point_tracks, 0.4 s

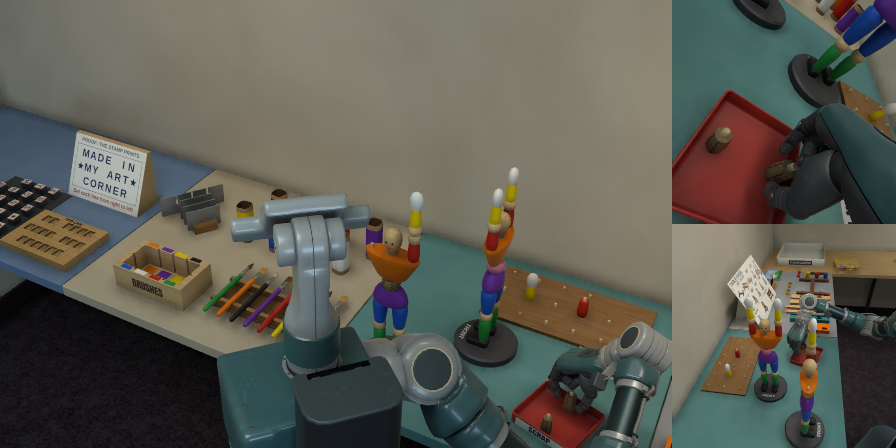R 437 329 1552, -1 82 57, -65 -44 62, 20, tips 15 22 124, 15 72 126, 7 43 73, -10 41 65, -21 39 59. Base. Camera 1187, -1 -82 -57
0: (579.3, 351.4, 1.483)
1: (576.7, 404.4, 1.539)
2: (558.9, 392.2, 1.564)
3: (0.015, 0.022, 0.124)
4: (0.015, 0.072, 0.126)
5: (0.007, 0.043, 0.073)
6: (-0.010, 0.041, 0.065)
7: (-0.021, 0.039, 0.059)
base: (0.000, 0.000, 0.000)

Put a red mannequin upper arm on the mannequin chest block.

0: (580.8, 346.3, 1.476)
1: (578.1, 399.8, 1.532)
2: (560.2, 387.6, 1.557)
5: (0.007, 0.044, 0.074)
6: (-0.010, 0.041, 0.066)
7: (-0.021, 0.039, 0.060)
